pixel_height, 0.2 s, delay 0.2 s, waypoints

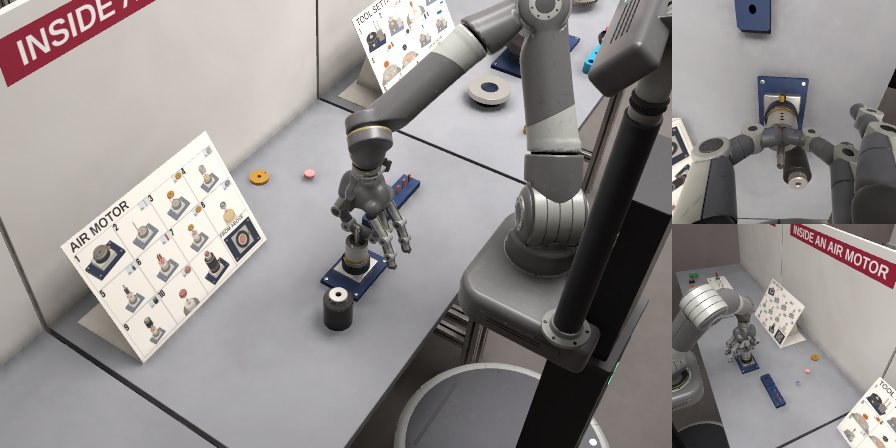R 67 1198 1151, -2 100 -4, 83 -1 -56, 0, tips 0 -13 158, 30 95 176, 0 6 161, -30 94 176. Base. Camera 1311, 1 71 70, 100 -1 0

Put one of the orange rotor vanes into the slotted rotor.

R364222135500500500514t500492500i500514493m500511500r500514493 B500500500
